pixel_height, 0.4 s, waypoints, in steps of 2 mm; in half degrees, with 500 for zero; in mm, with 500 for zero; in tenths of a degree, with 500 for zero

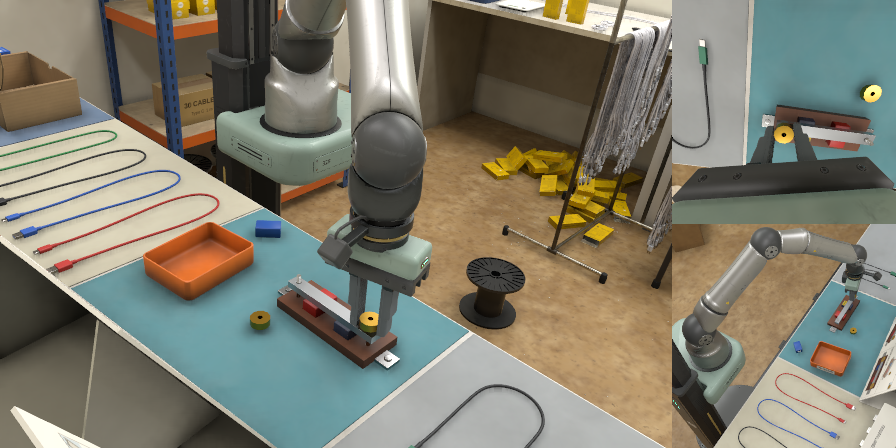R 68 481 571, 0 100 1, -86 0 52, 26. Base. Camera 1337, 3 52 85, 100 -5 0

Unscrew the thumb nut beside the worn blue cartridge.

R369318428500575500510 B500500500
